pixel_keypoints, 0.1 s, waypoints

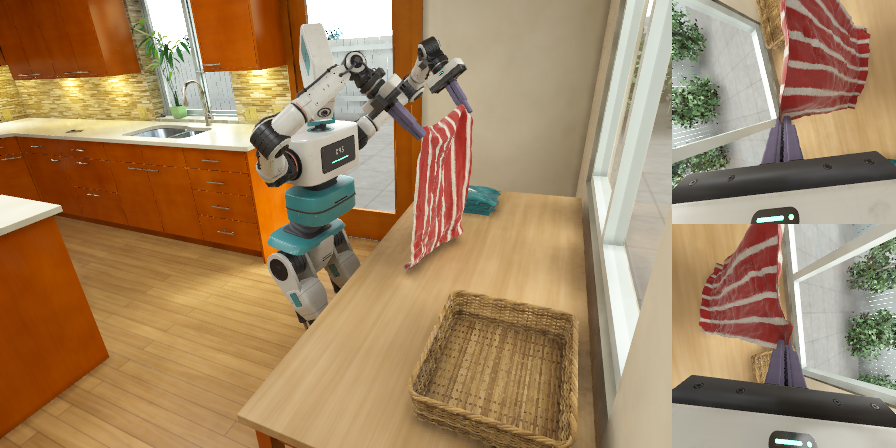R 233 -252 1154, 73 67 16, 51 -36 -78, 2. L 441 -381 1390, 46 87 -14, -60 43 67, 2. Base. Camera 1558, -8 -90 -42

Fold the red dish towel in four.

R565328497592378488595374493 L625295486641342483645338488 B500500500
